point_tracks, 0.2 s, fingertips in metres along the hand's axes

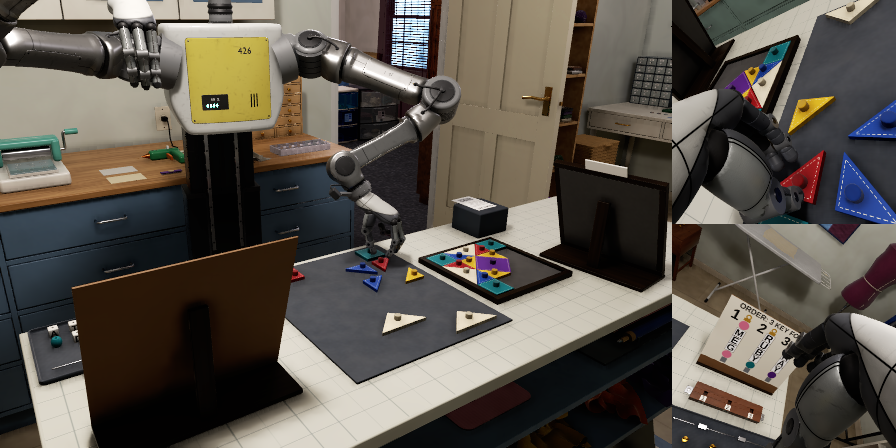R -338 -264 992, 0 93 36, 39 33 -86, 104, tips 9 -10 133, 25 112 135, 7 113 135, -11 113 131. L 115 66 1399, 0 94 35, -96 -11 27, 24, tips 15 -31 134, 26 -71 136, 7 -71 135, -11 -43 71. Base. Camera 1423, 0 -94 -35
0: (138.6, 4.0, 0.949)
1: (143.5, 72.5, 1.045)
2: (150.3, 79.5, 0.938)
3 thumb: (0.009, -0.010, 0.133)
4 index: (0.025, 0.112, 0.135)
5 middle: (0.007, 0.113, 0.135)
6 ring: (-0.011, 0.113, 0.131)
10: (382.0, 204.3, 1.357)
11: (371.9, 248.2, 1.405)
12: (388.8, 250.3, 1.393)
13 thumb: (0.015, -0.031, 0.134)
14 index: (0.026, -0.071, 0.136)
15 middle: (0.007, -0.071, 0.135)
16 ring: (-0.011, -0.043, 0.071)
base: (0.000, 0.000, 0.000)

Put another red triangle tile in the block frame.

0: (138.4, 4.0, 0.949)
1: (143.4, 72.6, 1.045)
2: (150.1, 79.4, 0.938)
10: (382.1, 209.2, 1.362)
11: (373.4, 252.9, 1.409)
12: (387.6, 254.6, 1.399)
13 thumb: (0.016, -0.036, 0.134)
14 index: (0.026, -0.065, 0.136)
15 middle: (0.007, -0.066, 0.135)
16 ring: (-0.011, -0.044, 0.071)
